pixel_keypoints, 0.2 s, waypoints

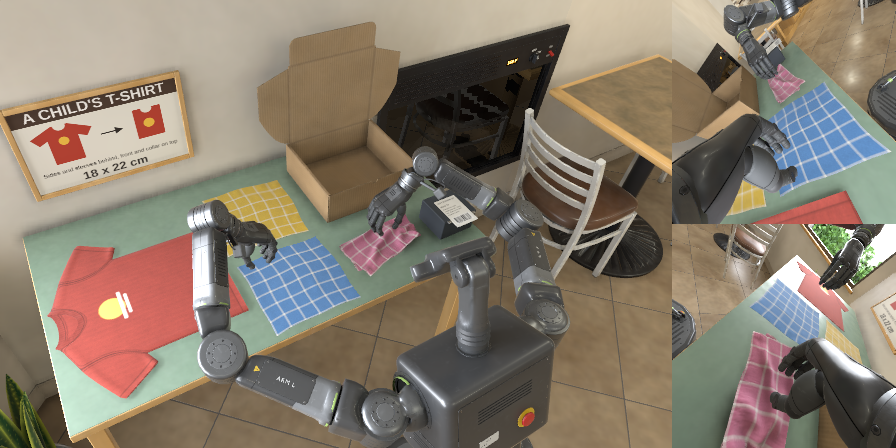R 147 12 1533, -4 70 71, -88 32 -36, 33, tips 15 22 124, 21 71 126, 4 71 126, -12 72 122, -28 74 109. L -191 93 1355, -4 70 71, -82 39 -43, 29, tips 15 -25 124, 21 -69 125, 4 -69 125, -12 -69 122, -27 -71 109. Base. Camera 1157, 4 -70 -71

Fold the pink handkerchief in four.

R553466508557506509540518505t500500500i500499499m500500500r500500499l500500500 L420504500414561499433547501t500501500i500500500m500500500r500499500l499500500
